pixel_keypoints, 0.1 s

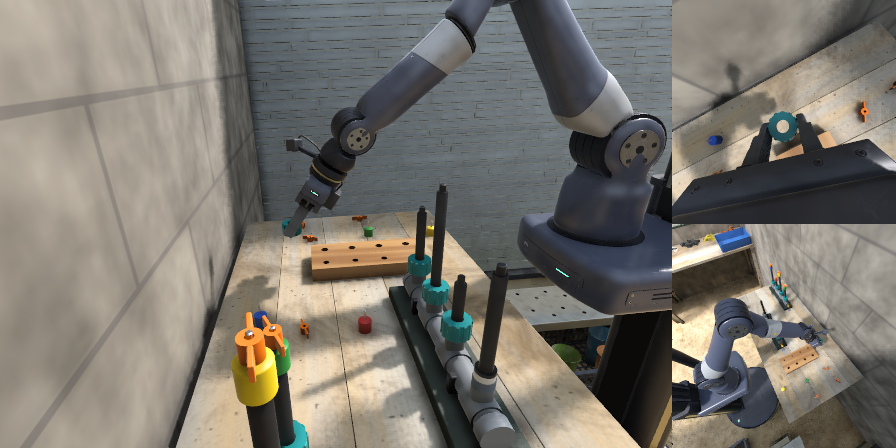R -86 4 753, -52 75 40, 12 -40 91, 37. Base. Camera 401, -4 -92 -39

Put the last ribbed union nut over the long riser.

R487429494454508499460494489
